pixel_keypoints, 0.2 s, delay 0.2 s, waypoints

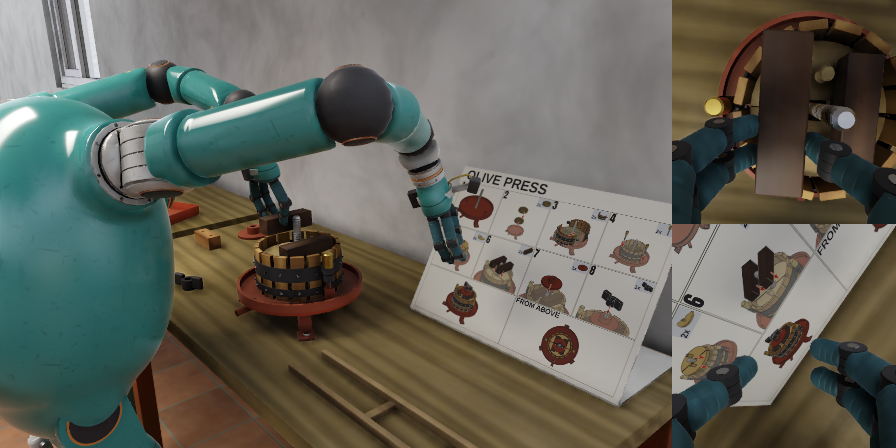R 222 42 1064, 41 82 41, -26 53 -80, 37, tips 0 -28 145, 12 26 147, -12 27 147. L -121 -16 1195, 24 87 44, 62 21 -76, 27, tips 0 21 145, 12 -23 146, -12 -23 146. Base. Camera 1338, -3 -95 -30

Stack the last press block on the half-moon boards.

R597451499620518501617546497t500501500i500499500 L427421500448502504439497495t500470484i500525489m500526489
